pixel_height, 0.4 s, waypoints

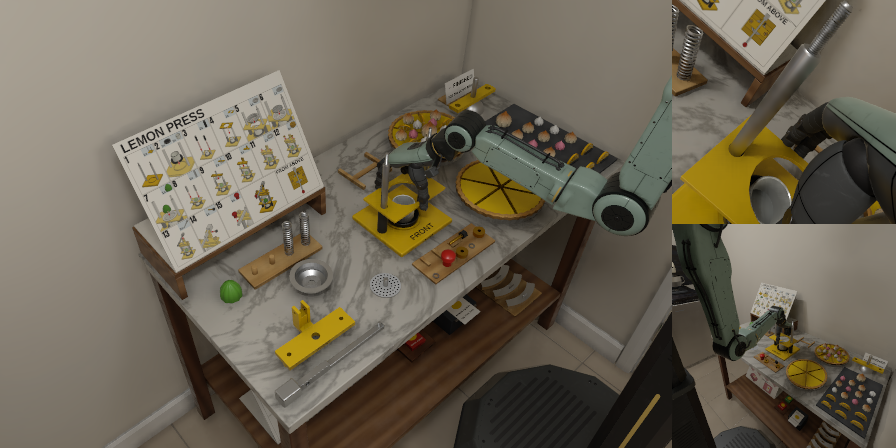R 151 1012 1108, -2 100 -2, -77 -1 64, 104, tips 19 -6 149, 31 118 150, 8 115 150, -13 51 67. Base. Camera 1116, -1 71 70, 100 1 0

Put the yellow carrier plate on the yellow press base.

R401192104500500500503t500499500i500501500m500501500r500500500 B500500500
